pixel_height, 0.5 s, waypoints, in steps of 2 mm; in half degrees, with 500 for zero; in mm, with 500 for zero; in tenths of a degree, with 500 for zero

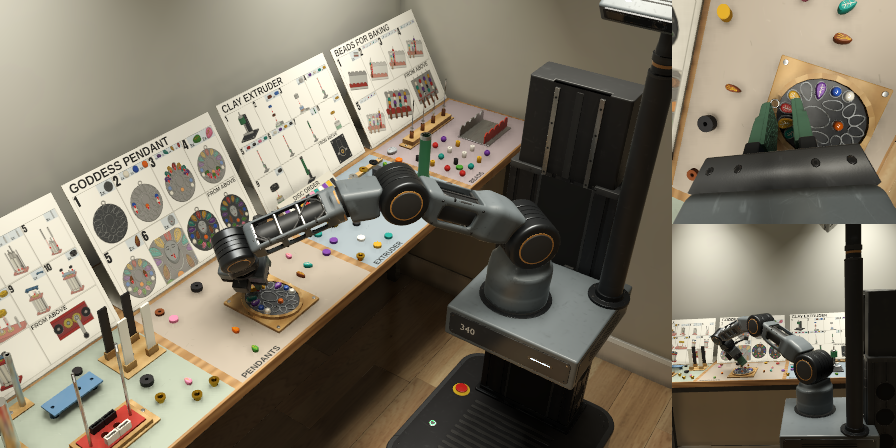R -182 1048 1348, 9 82 57, 99 0 -16, 21. Base. Camera 1879, 0 56 83, 100 0 0

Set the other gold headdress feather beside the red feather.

R251281411500499500498 B500500500
